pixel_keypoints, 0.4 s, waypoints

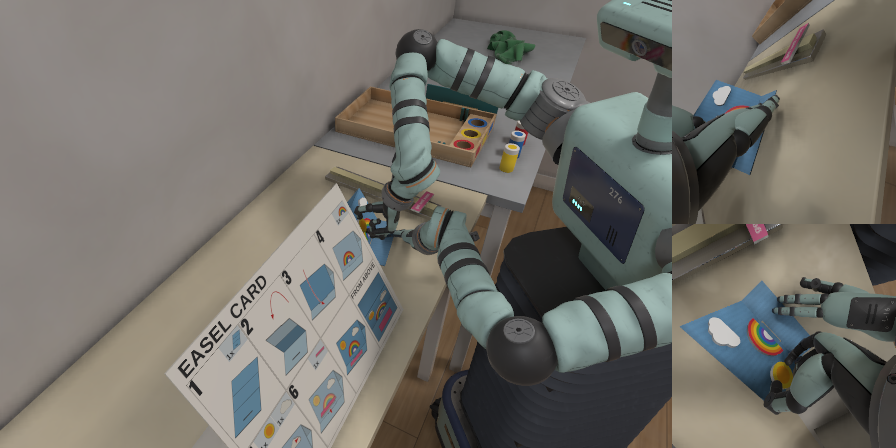R 54 3 1011, -83 23 51, 49 75 45, 17, tips 14 19 91, 14 60 91, 5 38 52. L 170 85 1047, 0 76 65, 48 57 -67, 25, tips 46 -87 62, 23 -121 81, 4 -129 86. Base. Camera 737, 0 -76 -65

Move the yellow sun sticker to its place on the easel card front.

R570483503519496506523507499t501513495i502488495m500500500 L579497506578566506570553498t500500500i500501501m501523518 B500500500
